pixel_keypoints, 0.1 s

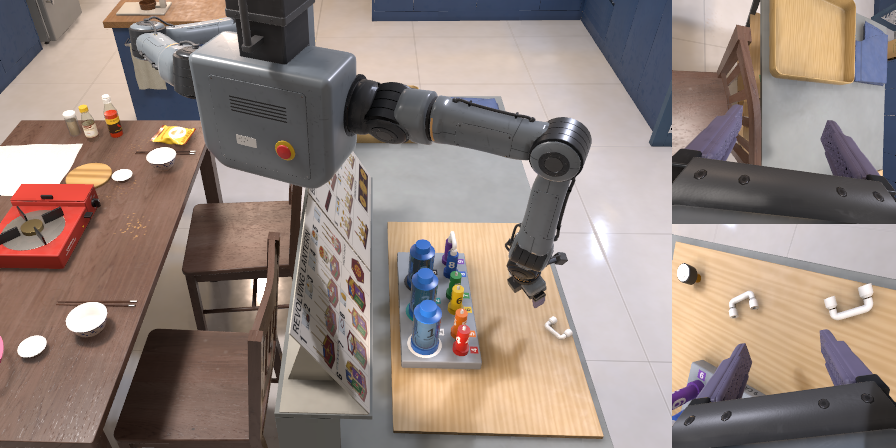R 501 169 1600, 30 40 87, 45 74 -50, 82. L -156 -476 2061, 43 37 82, 90 -16 -41, 94. Base. Camera 1304, -2 -76 -65

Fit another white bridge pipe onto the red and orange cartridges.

R691598489688592488715635484 L435257500
